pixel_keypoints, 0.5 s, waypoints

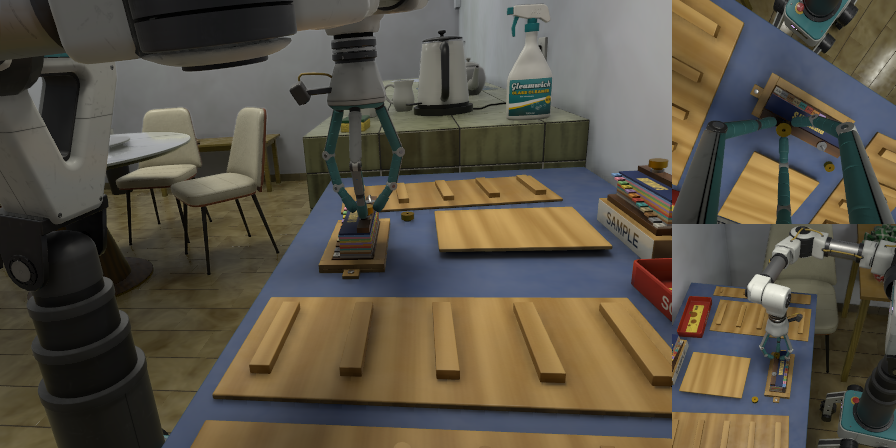R 41 -26 704, 8 94 32, 15 -33 93, 27, tips 0 -20 199, 17 10 199, -18 10 199. Camera 1084, -8 -94 -32

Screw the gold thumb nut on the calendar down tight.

R522350500541476508513469493t500498500i501500500m500500500
